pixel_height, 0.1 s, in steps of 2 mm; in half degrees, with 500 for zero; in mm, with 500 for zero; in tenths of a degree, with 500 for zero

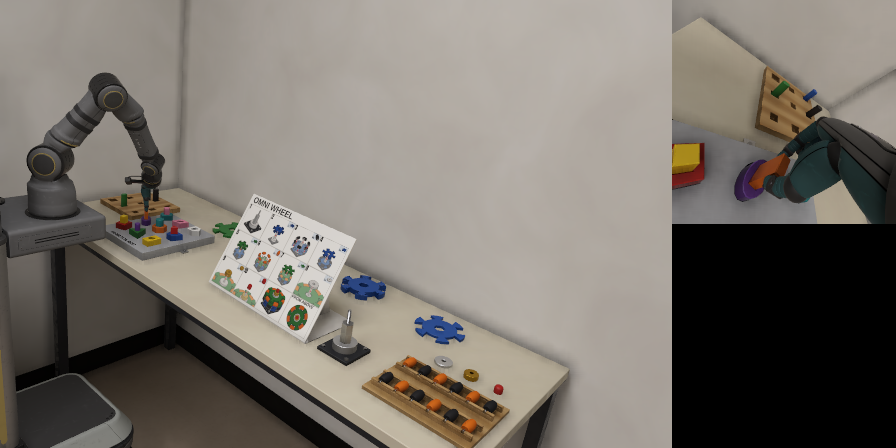R -588 707 1944, 0 100 0, -35 0 94, 12, tips 13 22 104, 12 56 105, 6 37 53. Base. Camera 1597, 4 33 94, 99 -13 0

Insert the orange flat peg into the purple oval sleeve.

R145208441500500500488t501514496i502485496m500500500 B500500500
